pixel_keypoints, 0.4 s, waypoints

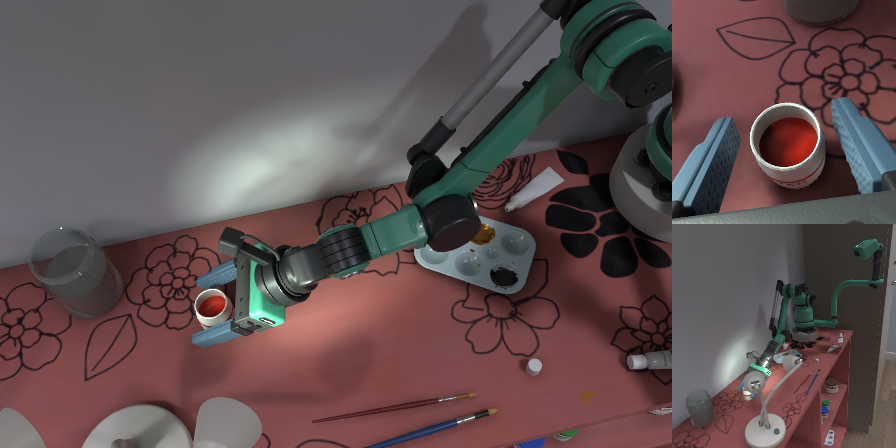R -133 89 673, -78 36 51, -4 -85 53, 54. Camera 641, -6 -53 -85

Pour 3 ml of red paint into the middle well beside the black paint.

R457578514370667520373597504
